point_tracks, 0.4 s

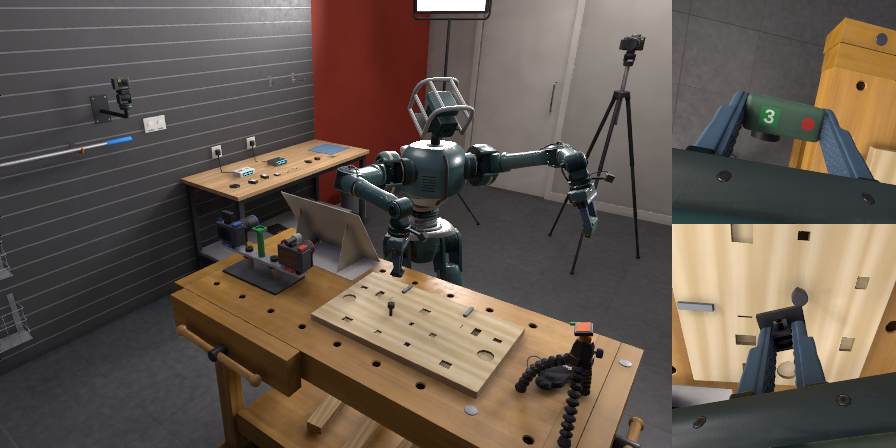R 201 143 1582, 1 92 40, -37 37 -85, 16. L 850 -7 1614, 32 94 13, -64 32 -70, 62. Base. Camera 969, -1 -92 -40
0: (398.2, 233.3, 1.534)
1: (398.0, 264.3, 1.597)
2: (395.2, 269.2, 1.567)
10: (581.0, 186.9, 1.598)
11: (586.8, 224.9, 1.585)
12: (593.3, 217.2, 1.643)
base: (0.000, 0.000, 0.000)

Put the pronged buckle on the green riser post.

0: (378.0, 213.2, 1.502)
1: (377.0, 246.4, 1.560)
2: (376.4, 249.2, 1.542)
10: (580.9, 186.7, 1.598)
11: (587.2, 224.3, 1.589)
12: (592.9, 217.5, 1.639)
